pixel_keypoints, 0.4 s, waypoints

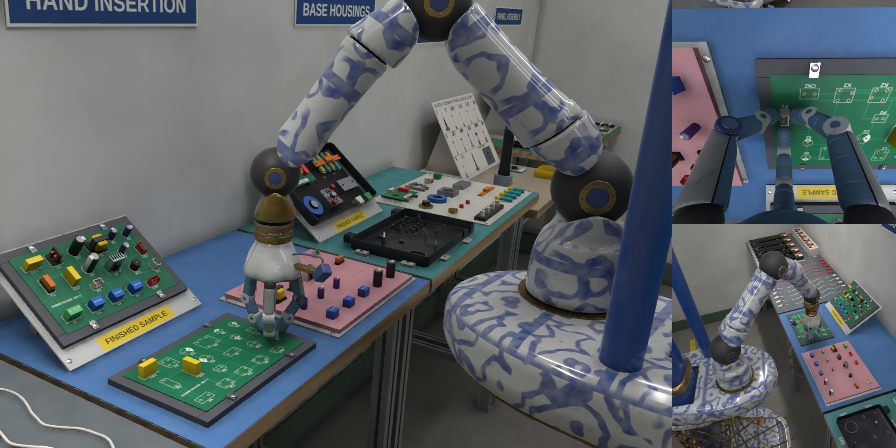R -102 163 1071, -5 95 31, -87 11 -48, 16, tips 0 -16 147, 14 8 147, -14 8 146. Base. Camera 510, 5 -95 -31

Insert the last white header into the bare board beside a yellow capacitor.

R440512506449617505425622505t500500500i500500500m500500500 B500500500
